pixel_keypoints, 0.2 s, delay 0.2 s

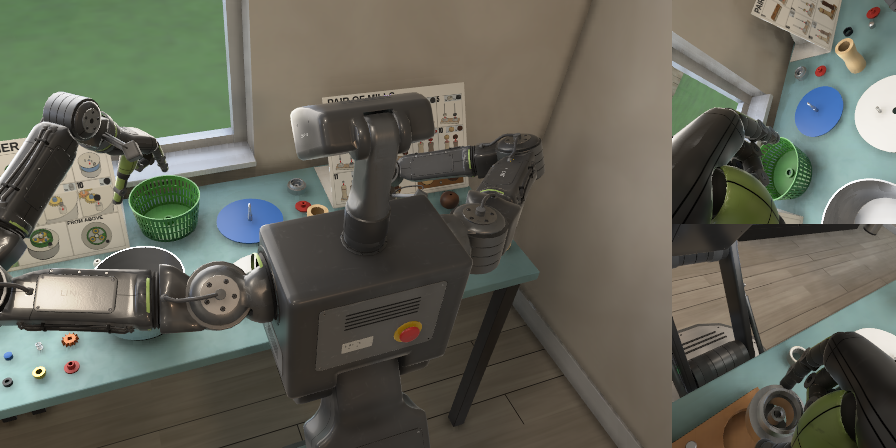R 91 98 1396, 14 83 54, -64 49 -59, 31, tips 15 15 124, 15 77 125, 6 45 63, -10 42 56, -22 42 51. L -362 -79 1109, -14 70 70, -52 55 -65, 72, tips 15 12 123, 16 -105 124, 6 -44 74, -10 -40 66, -21 -39 60. Base. Camera 1079, 6 -74 -67

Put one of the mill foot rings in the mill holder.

R537507511547562507538574514t501518497i502482497m500500500r500500500l500500500 L300358501289454502323419499t500500500i500500500m500500501r500500501l500500500 B500500500
